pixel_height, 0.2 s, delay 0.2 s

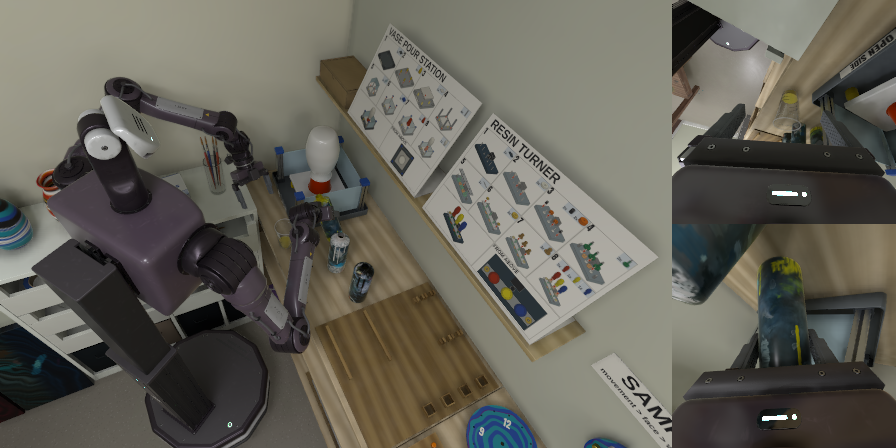R 64 1031 869, 41 69 60, -89 44 11, 65. L -189 1012 917, 32 86 -39, 68 8 73, 110. Base. Camera 1174, 7 78 63, 100 -9 0

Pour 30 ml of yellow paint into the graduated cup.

R334215140519549518490 L256197162 B500500500
